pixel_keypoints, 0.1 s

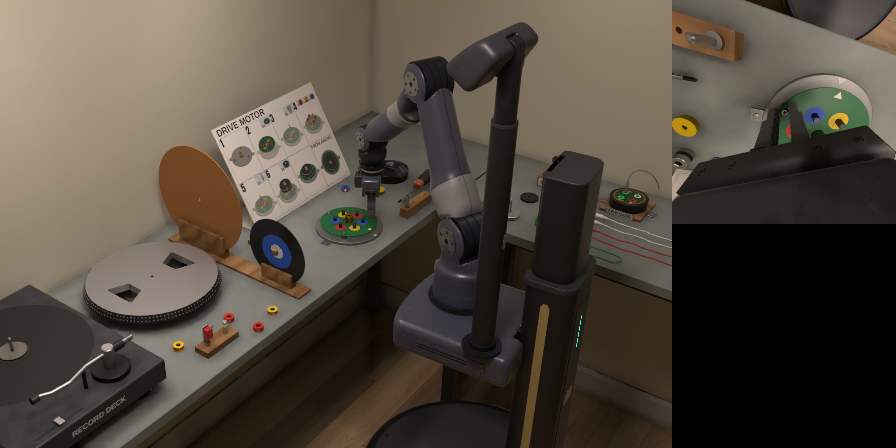R 97 -37 2446, 1 86 51, -9 51 -86, 17. Base. Camera 1261, 0 -86 -51

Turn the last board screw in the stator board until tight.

R535421500531474499537483500
